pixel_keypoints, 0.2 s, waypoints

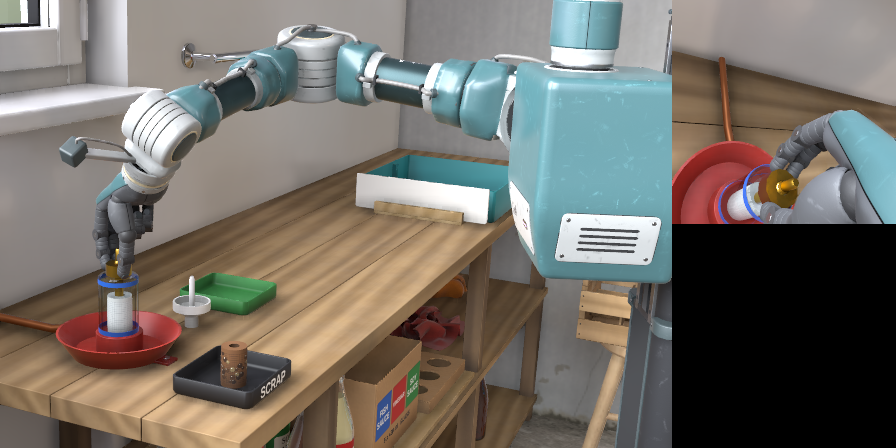R -285 52 1285, -6 97 25, -53 -24 81, 26, tips 16 27 124, 24 67 125, 6 69 125, -10 43 56, -22 42 51. Base. Camera 502, 4 -97 -25

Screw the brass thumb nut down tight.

R283423500282562503285551497t501522492i498490497m500490496r500500500l501499500 B500500500
